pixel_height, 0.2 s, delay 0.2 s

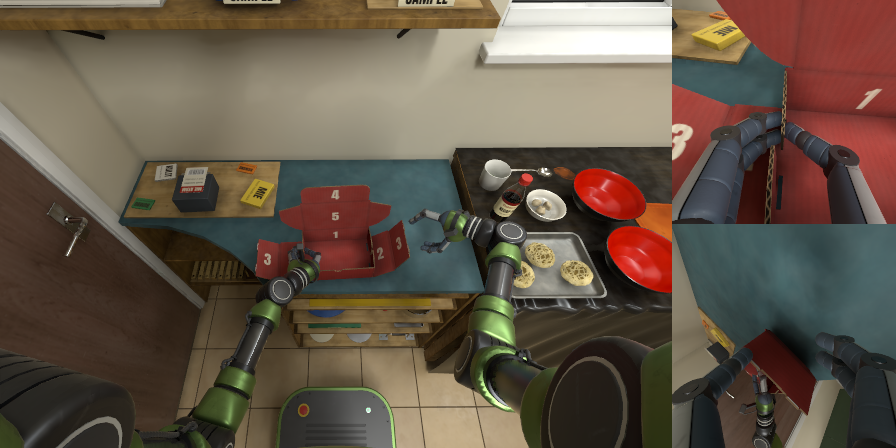R 253 805 486, -62 75 24, 50 61 -61, 69, tips 0 -44 145, 12 42 146, -12 43 147. L -101 869 460, -9 56 82, 100 4 8, 0, tips 0 6 143, 12 -8 146, -12 -7 146. Base. Head 0 57. Camera 906, 0 84 54, 100 0 0

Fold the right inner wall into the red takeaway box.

R418232098499500500501t500500500i500500500m500500500 L304251027503501500500t500479488i500519491m500518491 B500500500
